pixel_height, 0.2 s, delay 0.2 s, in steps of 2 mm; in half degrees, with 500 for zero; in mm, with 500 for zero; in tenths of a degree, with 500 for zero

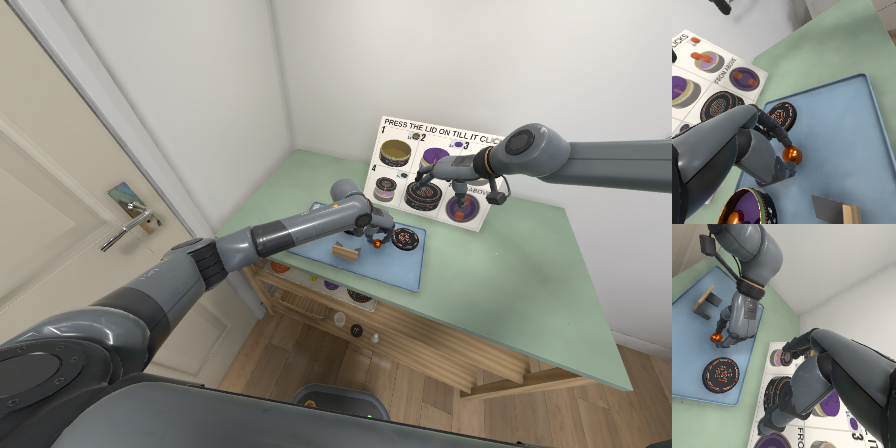R 271 393 448, 14 96 24, -78 -5 63, 96, tips 17 -13 122, 29 105 124, 6 107 124, -13 40 67. L 132 569 429, 0 100 0, -97 0 -25, 10, tips 16 -28 123, 25 -65 124, 6 -44 67, -13 -40 59. Base. Camera 1400, 0 75 66, 100 0 0

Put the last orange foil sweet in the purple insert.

R438193504t500500500i500500500m500500500r500500500 L373228437500506500490t502494499i499506498m500499498r500497498 B500500500
